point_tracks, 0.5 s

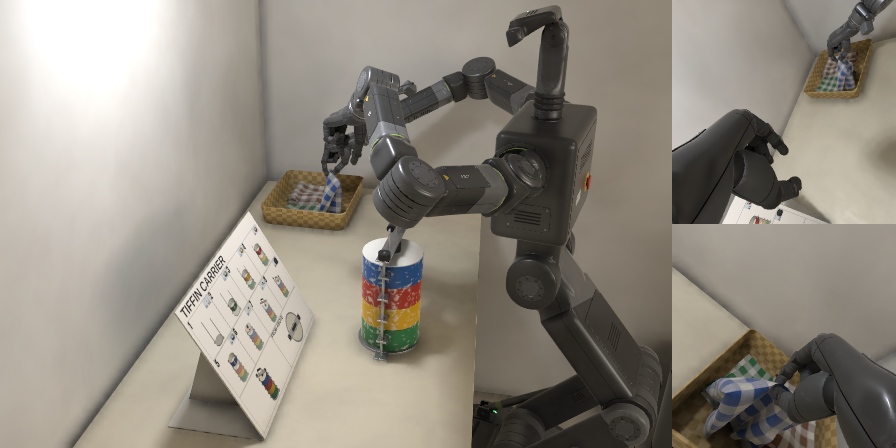R -17 -152 2139, -29 85 44, -95 -29 -5, 0, tips 16 41 122, 19 56 124, 6 45 63, -10 43 56, -22 42 51. L 26 -155 1612, -5 86 51, 57 44 -70, 18, tips 15 -24 124, 15 -70 125, 7 -44 74, -10 -40 66, -22 -39 60. Base. Camera 954, 0 -90 -44
0: (340.9, 135.0, 2.086)
1: (332.5, 172.7, 2.140)
2: (326.0, 170.6, 2.139)
3: (0.016, 0.041, 0.122)
4: (0.019, 0.056, 0.124)
5: (0.006, 0.045, 0.063)
6: (-0.010, 0.043, 0.056)
7: (-0.022, 0.042, 0.051)
10: (350.0, 102.9, 1.551)
11: (351.6, 156.9, 1.599)
12: (341.8, 150.5, 1.625)
13: (0.015, -0.024, 0.124)
14: (0.015, -0.070, 0.125)
15: (0.007, -0.044, 0.074)
16: (-0.010, -0.040, 0.066)
17: (-0.022, -0.039, 0.060)
base: (0.000, 0.000, 0.000)

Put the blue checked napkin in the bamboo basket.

0: (322.8, 138.2, 2.097)
1: (318.3, 175.9, 2.153)
2: (312.0, 174.0, 2.155)
3: (0.017, 0.056, 0.116)
4: (0.020, 0.039, 0.117)
7: (-0.021, 0.041, 0.051)
10: (349.9, 103.0, 1.551)
11: (351.4, 156.9, 1.599)
12: (341.7, 150.6, 1.625)
15: (0.006, -0.044, 0.074)
17: (-0.021, -0.039, 0.060)
